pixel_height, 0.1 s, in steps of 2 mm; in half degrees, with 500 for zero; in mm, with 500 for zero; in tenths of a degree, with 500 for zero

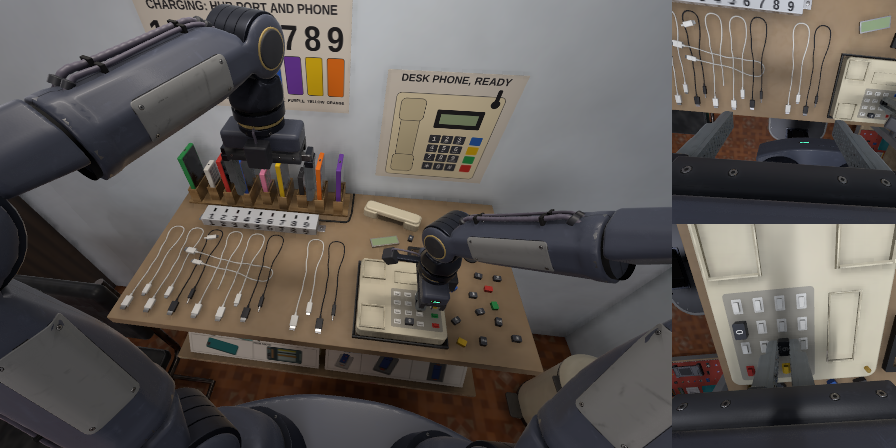R 184 599 305, 0 100 0, 12 0 99, 12. L -104 344 382, 0 100 0, 99 0 -12, 110. Base. Camera 1511, 0 75 66, 100 0 0

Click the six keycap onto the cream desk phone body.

R420300457500500500515 L274188584500500500500 B500500500
